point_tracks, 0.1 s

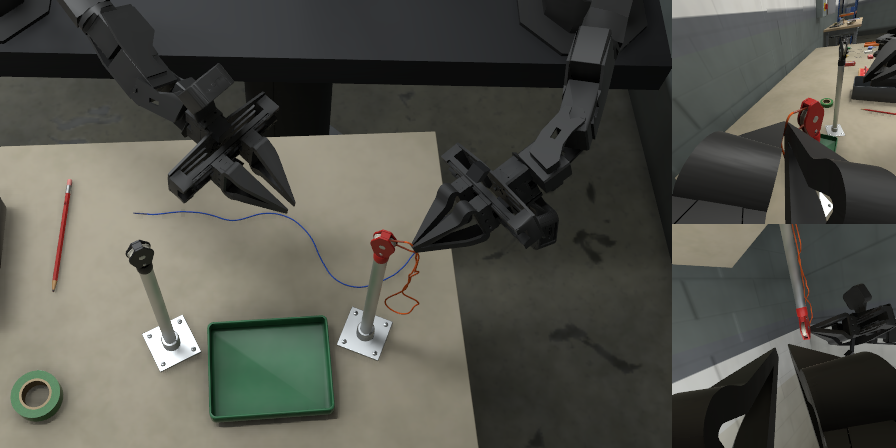R -58 -27 1005, 74 65 -17, 65 -65 39, 11. L 93 21 976, -79 61 0, -42 -55 72, 2. Camera 1178, 4 -45 -89
0: (203.8, 130.0, 1.025)
1: (272.8, 207.8, 0.999)
2: (291.7, 189.9, 1.011)
10: (511.8, 174.7, 0.975)
11: (417.5, 237.5, 0.983)
12: (427.4, 249.0, 0.968)

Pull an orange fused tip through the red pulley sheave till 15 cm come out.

10: (512.0, 174.1, 0.974)
11: (417.6, 237.2, 0.982)
12: (427.3, 248.5, 0.966)
